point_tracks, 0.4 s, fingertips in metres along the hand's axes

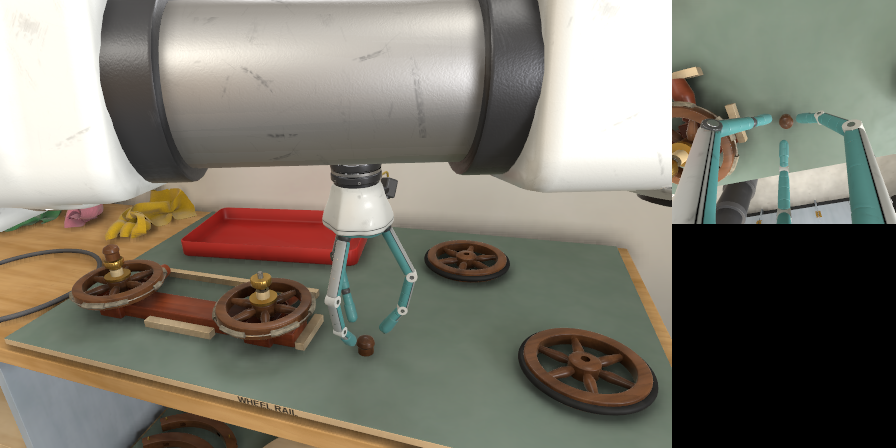R 36 136 609, 6 92 39, 45 32 -83, 44, tips 0 -28 199, 24 14 199, -25 14 199. Base. Camera 415, -6 -92 -38
0: (358.2, 243.6, 0.562)
1: (350.1, 312.8, 0.635)
2: (374.1, 336.9, 0.582)
3 thumb: (0.000, -0.028, 0.199)
4 index: (0.024, 0.014, 0.199)
5 middle: (-0.025, 0.014, 0.199)
base: (0.000, 0.000, 0.000)

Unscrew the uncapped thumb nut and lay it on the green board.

0: (317.1, 199.7, 0.560)
1: (332.3, 272.9, 0.633)
2: (314.1, 296.5, 0.579)
3 thumb: (0.000, -0.029, 0.200)
4 index: (0.025, 0.014, 0.199)
